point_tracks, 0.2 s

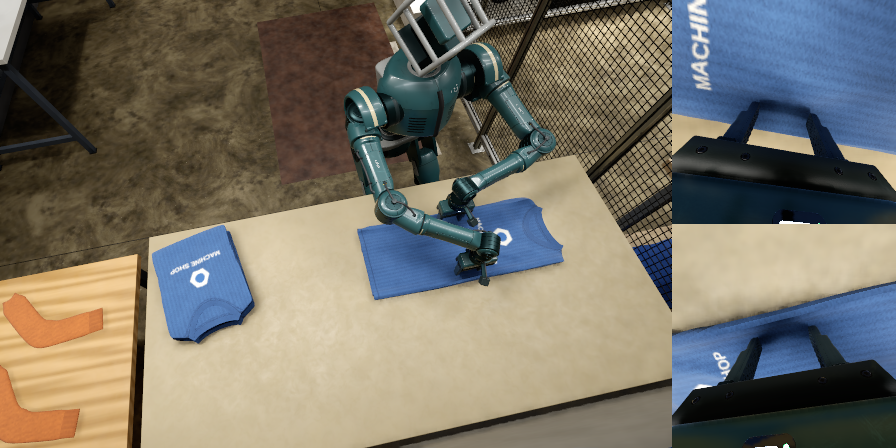R 448 154 1227, 4 45 89, -98 20 -5, 66. L 409 -16 1308, 4 44 90, -98 19 -5, 66. Base. Camera 2015, -5 -44 -90
0: (477.8, 255.4, 1.120)
1: (478.9, 265.8, 1.230)
2: (454.5, 270.9, 1.225)
10: (456.5, 202.4, 1.200)
11: (436.4, 220.8, 1.306)
12: (459.4, 216.2, 1.310)
base: (0.000, 0.000, 0.000)

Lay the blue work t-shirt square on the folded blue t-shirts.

0: (477.5, 255.9, 1.124)
1: (478.5, 266.2, 1.233)
2: (454.3, 271.3, 1.228)
10: (456.1, 203.0, 1.204)
11: (436.2, 221.3, 1.310)
12: (459.1, 216.7, 1.314)
